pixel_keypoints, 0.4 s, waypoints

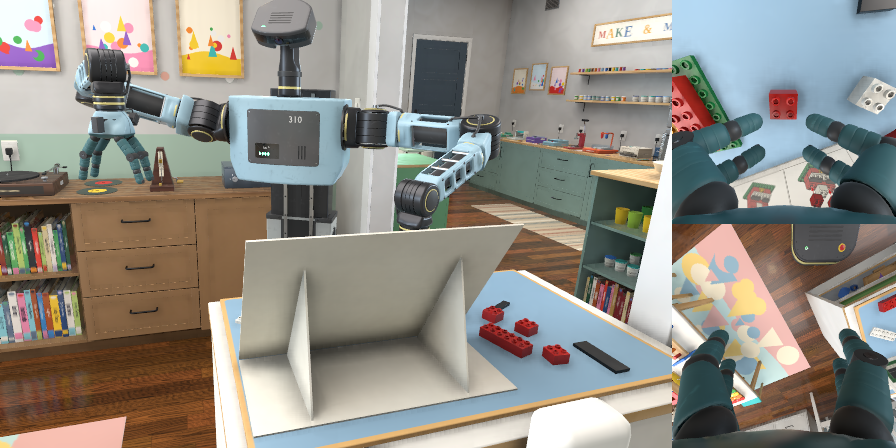R -471 -106 1002, -3 96 28, 98 8 -16, 112, tips 19 -66 131, 19 66 131, -19 66 131, -19 -66 131. L 150 160 968, -3 96 27, 98 8 -17, 37, tips 19 27 111, 19 -27 111, -19 -27 111, -19 27 111. Base. Camera 460, 3 -96 -27

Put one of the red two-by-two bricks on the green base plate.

R276339500 L574551508584634508557630508t500499500i500500500m500500500r500500500 B500500500
